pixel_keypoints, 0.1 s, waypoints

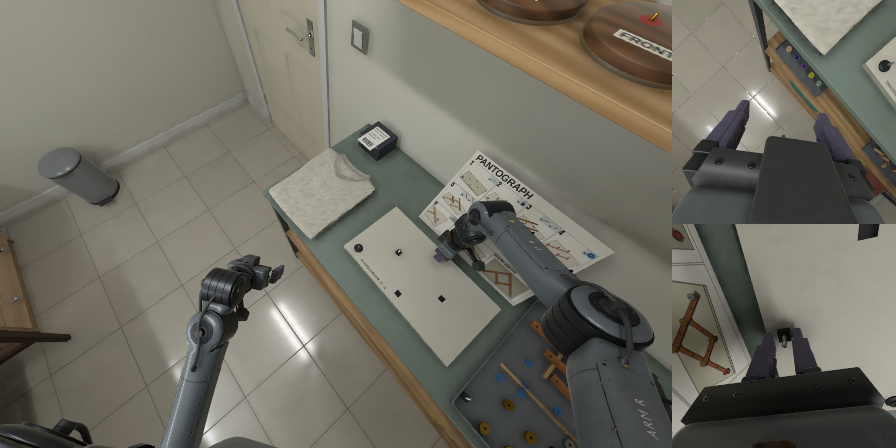R 361 105 864, 0 43 90, -78 56 -27, 26. L -207 121 719, 9 -4 100, 98 21 -8, 94. Base. Camera 864, 0 -43 -90

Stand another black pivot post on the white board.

R628527428615540438606553437 L408577500 B500500500
